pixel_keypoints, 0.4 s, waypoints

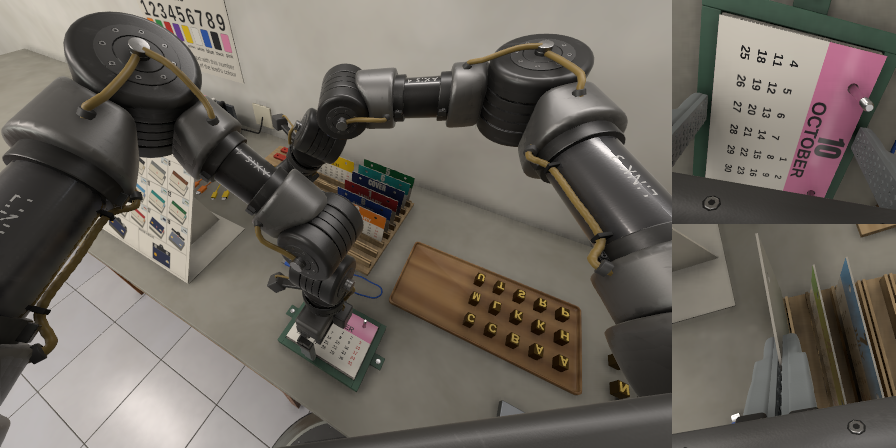R -124 -89 645, -47 28 83, 55 -65 53, 1. L -18 201 549, 0 65 76, 50 -66 56, 110. Base. Head -6 50. Camera 585, 0 -65 -76

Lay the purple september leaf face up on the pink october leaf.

R467356397444407416448402411 L487585445506590458471676453 B500500501 E500500
